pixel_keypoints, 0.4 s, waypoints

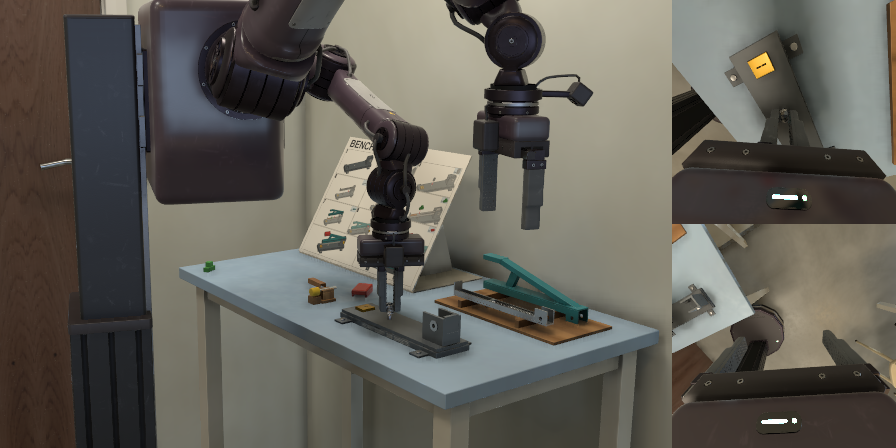R 216 -17 1131, 0 98 21, 26 20 -94, 110. L 94 140 1576, 0 98 21, 100 -2 9, 14. Base. Camera 506, 0 -98 -21

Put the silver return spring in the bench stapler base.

R674335500 L553526501558625501547626502 B500500500
